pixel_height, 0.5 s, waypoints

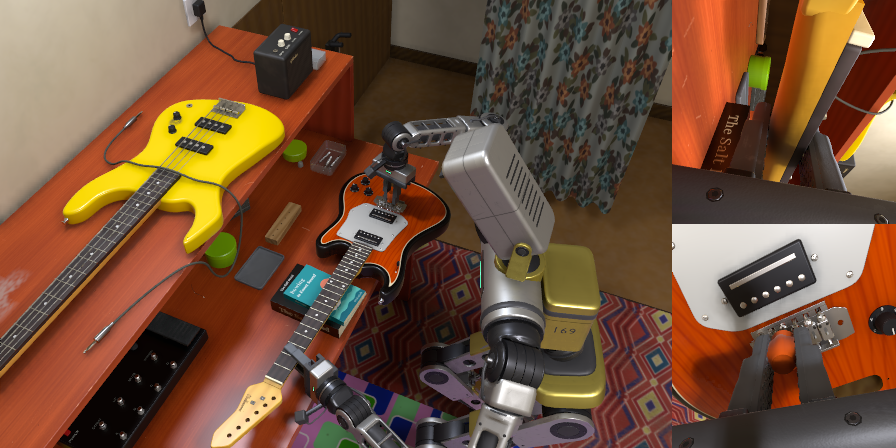R 118 1271 1285, -3 100 -5, -78 0 63, 17. L -140 1283 800, -68 1 73, 3 -100 5, 22. Base. Camera 1368, -2 73 68, 100 3 0

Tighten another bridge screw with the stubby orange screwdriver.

R390197096499513498492 L290353081500500499478 B500500500
